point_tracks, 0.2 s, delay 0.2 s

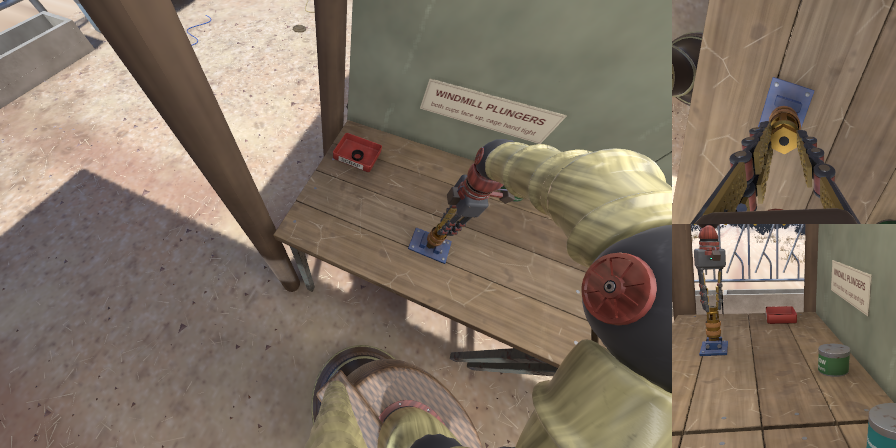R 328 2 763, 0 47 88, 9 -88 47, 29. Base. Camera 1715, 0 -47 -88
0: (463.6, 201.7, 0.657)
1: (446.6, 231.1, 0.752)
2: (444.8, 216.5, 0.775)
base: (0.000, 0.000, 0.000)

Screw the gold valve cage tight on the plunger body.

0: (463.7, 201.6, 0.657)
1: (443.0, 225.0, 0.761)
2: (448.4, 222.1, 0.765)
